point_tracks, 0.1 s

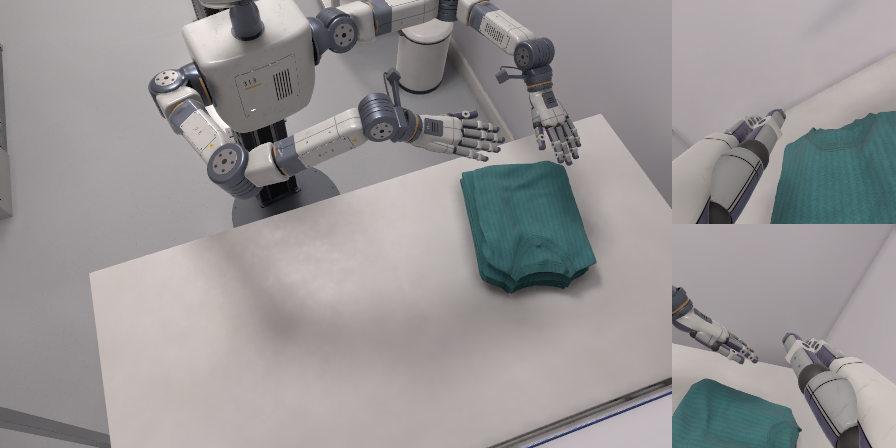R 250 -176 1153, 37 24 90, 93 -4 -37, 30, tips 55 104 74, 27 144 97, 5 154 102, -18 145 97, -40 123 85. L 509 -202 1344, 1 70 72, -41 -65 64, 28, tips 56 -104 74, 26 -143 97, 4 -151 105, -18 -145 98, -40 -123 85. Base. Camera 1333, -4 -46 -89
0: (439.2, 119.6, 1.046)
1: (438.2, 143.6, 1.163)
2: (461.1, 141.4, 1.144)
3: (0.055, 0.104, 0.074)
4: (0.027, 0.144, 0.097)
5: (0.005, 0.154, 0.102)
6: (-0.018, 0.145, 0.097)
7: (-0.040, 0.123, 0.085)
10: (548.1, 103.1, 1.258)
11: (528.8, 138.5, 1.359)
12: (541.1, 149.0, 1.329)
13: (0.056, -0.104, 0.074)
14: (0.026, -0.143, 0.097)
15: (0.004, -0.151, 0.105)
16: (-0.018, -0.145, 0.098)
17: (-0.040, -0.123, 0.085)
base: (0.000, 0.000, 0.000)

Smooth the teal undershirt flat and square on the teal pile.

0: (439.2, 119.7, 1.045)
1: (438.3, 143.8, 1.162)
2: (461.0, 141.6, 1.144)
3: (0.056, 0.104, 0.074)
4: (0.026, 0.143, 0.097)
5: (0.005, 0.153, 0.102)
10: (551.4, 88.1, 1.254)
11: (529.9, 124.1, 1.356)
12: (542.4, 134.7, 1.327)
14: (0.027, -0.143, 0.097)
15: (0.005, -0.153, 0.102)
17: (-0.040, -0.122, 0.086)
